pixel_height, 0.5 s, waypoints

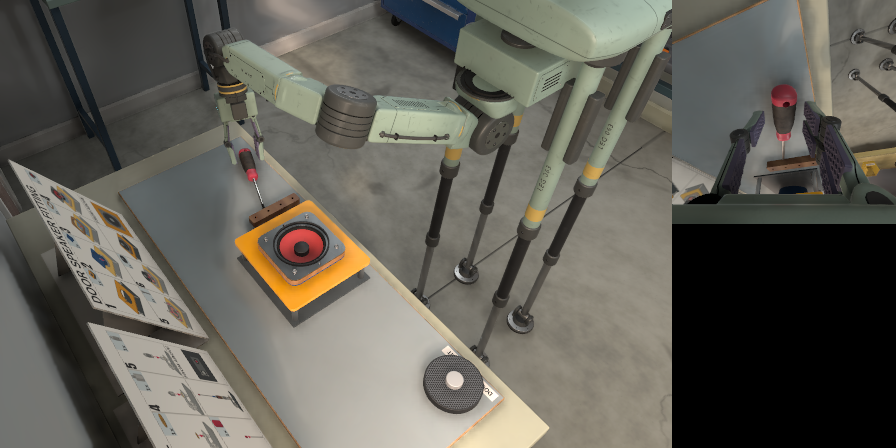R -207 873 981, 11 95 -29, 94 0 34, 50. Base. Camera 921, 0 75 66, 100 0 0

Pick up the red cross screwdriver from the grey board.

R246156036500500500500 B500500500
